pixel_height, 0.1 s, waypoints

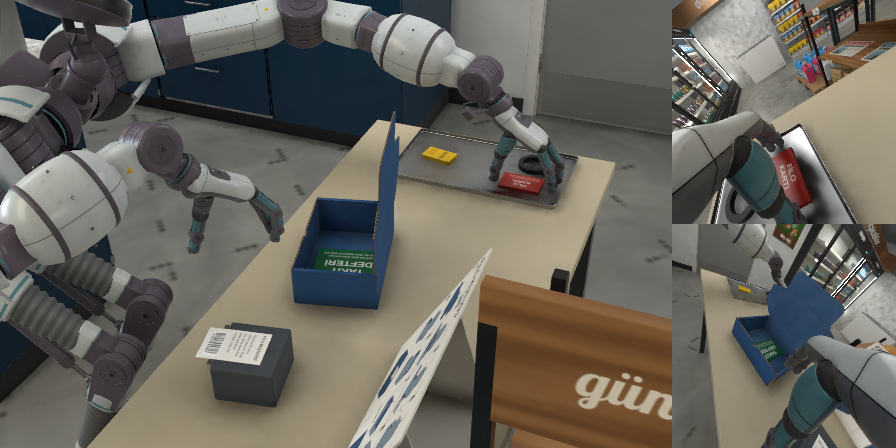R -225 901 1270, 0 100 0, 95 0 31, 119, tips 21 -14 152, 30 130 153, 6 130 155. L 378 1060 1678, 0 100 -2, -92 1 40, 112, tips 21 8 153, 30 -124 154, 6 -125 154. Base. Camera 1084, -3 57 82, 100 4 0

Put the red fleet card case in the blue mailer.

R233236183500499500500t501500500i500499500m500500500 L522179023500500499499t500499500i500501500m500501500 B500499500
